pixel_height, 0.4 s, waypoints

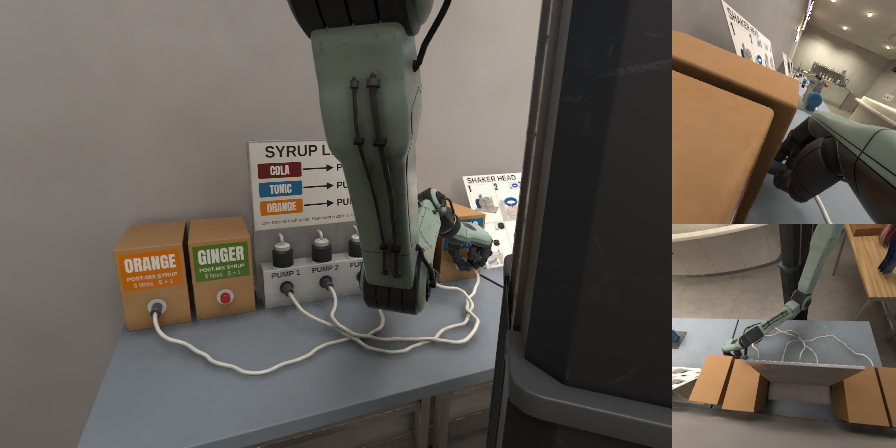R 352 377 972, 13 94 31, 96 -20 19, 12, tips 17 43 148, 30 74 150, 7 73 149, -13 52 67. Base. Camera 438, 0 26 97, 100 1 0

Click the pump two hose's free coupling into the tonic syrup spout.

R459260062501499500488t508542479i497476491m500480491r500499500 B500500500
